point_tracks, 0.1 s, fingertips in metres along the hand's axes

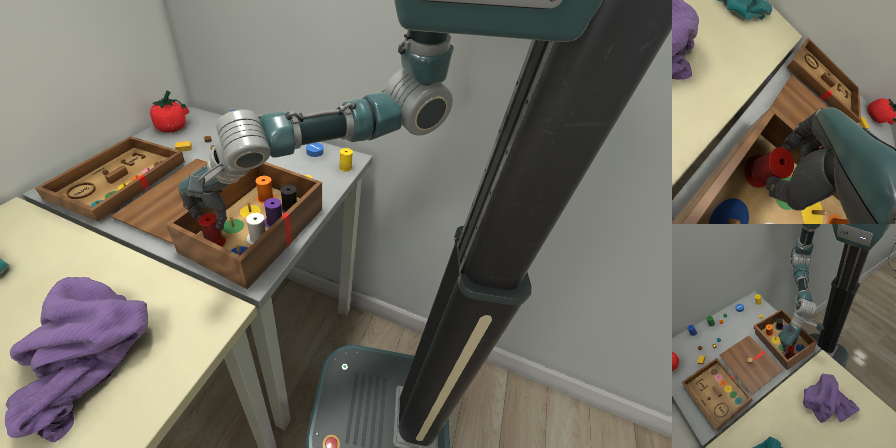R -252 -7 702, -3 74 68, -92 -28 26, 18, tips 15 23 124, 15 68 125, 7 45 63, -10 43 56, -22 42 51. Base. Camera 550, 3 -74 -67
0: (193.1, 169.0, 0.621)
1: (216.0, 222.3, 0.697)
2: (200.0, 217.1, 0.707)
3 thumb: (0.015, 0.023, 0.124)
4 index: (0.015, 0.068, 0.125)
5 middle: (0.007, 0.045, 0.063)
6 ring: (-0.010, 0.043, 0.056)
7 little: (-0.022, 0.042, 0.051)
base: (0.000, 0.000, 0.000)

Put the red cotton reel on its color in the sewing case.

0: (194.1, 171.6, 0.625)
1: (213.5, 223.3, 0.703)
2: (204.0, 220.2, 0.709)
3 thumb: (0.015, 0.038, 0.121)
4 index: (0.017, 0.053, 0.121)
7 little: (-0.021, 0.042, 0.051)
